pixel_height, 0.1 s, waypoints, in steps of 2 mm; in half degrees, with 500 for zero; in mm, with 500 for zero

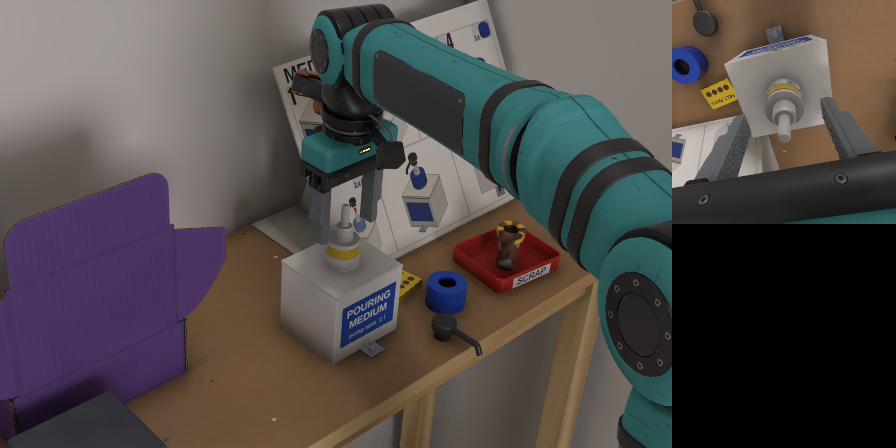R 45 679 1058, 0 100 0, -73 0 -68, 68. Camera 1639, 3 54 84, 100 -5 0

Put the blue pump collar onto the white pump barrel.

R360187501500500500506
